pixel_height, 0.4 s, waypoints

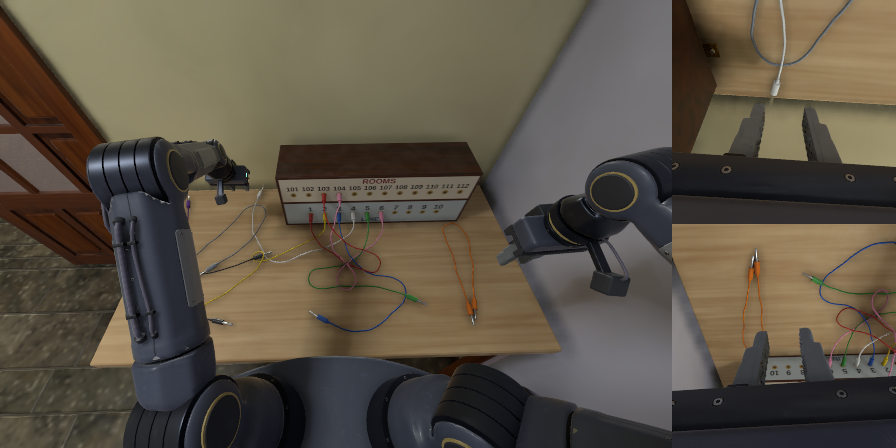R 320 421 251, -2 98 18, -100 0 -9, 29. L -312 619 631, 0 90 44, -100 0 0, 35. Base. Head 0 52. Camera 773, 0 79 61, 100 0 0

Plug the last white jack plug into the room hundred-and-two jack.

R584279383491499499500 L251179114508499500500 B500500500
